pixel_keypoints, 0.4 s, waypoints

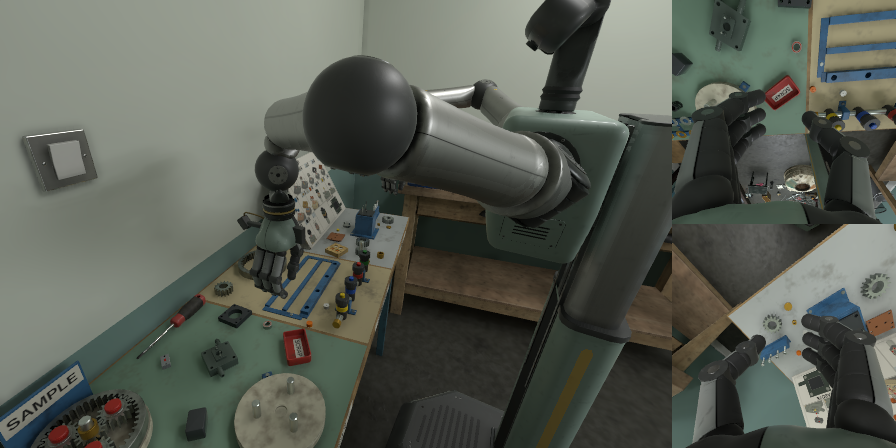R 234 -141 1232, -2 90 43, -74 27 -61, 43, tips 0 -31 145, 23 28 146, 0 29 147, -23 29 146. L -110 117 653, -2 91 41, 46 -35 81, 42, tips 0 31 145, 23 -29 147, 0 -29 147, -23 -29 146. Base. Camera 553, 3 -91 -42

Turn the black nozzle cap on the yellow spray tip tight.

done
